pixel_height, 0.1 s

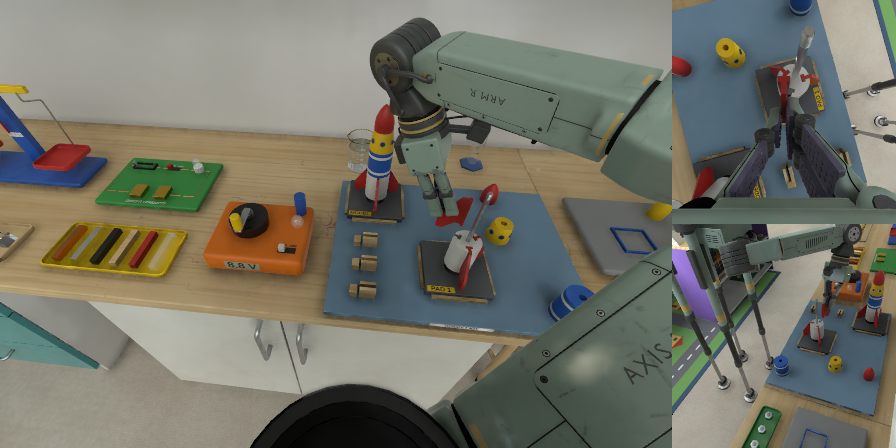R 184 374 386, 39 91 -16, -37 -1 -93, 4. Base. Camera 538, 0 74 67, 100 0 0

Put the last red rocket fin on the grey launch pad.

R445206160500525500496 B500500500
